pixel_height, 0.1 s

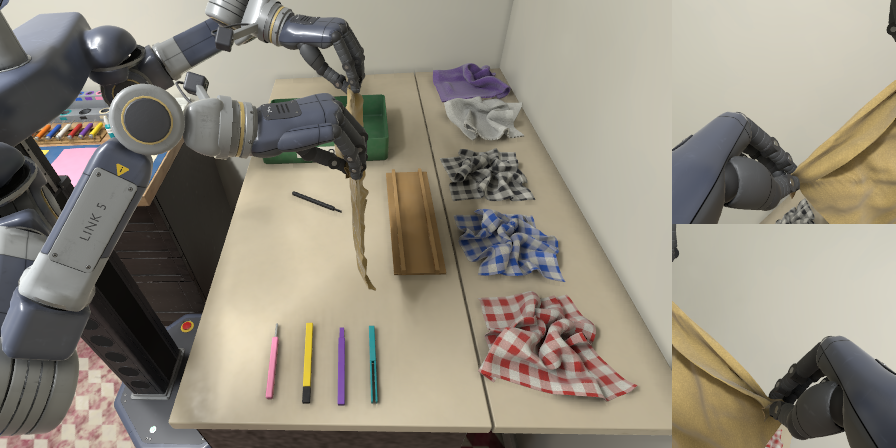R -5 314 439, 52 84 14, 81 -54 22, 0, tips 15 39 124, 21 51 126, 5 50 125, -13 47 121, -28 49 109. L 4 313 649, 51 84 -19, -78 54 30, 0, tips 16 -41 125, 21 -53 126, 6 -49 126, -12 -47 122, -28 -48 109. Base. Camera 641, -5 70 72, 100 7 0

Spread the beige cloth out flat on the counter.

R365159327500500499501t505538479i498477489m500490494r500500500l500501500 L364084328500500500500t504461478i498523489m499513493r500500500l500500500
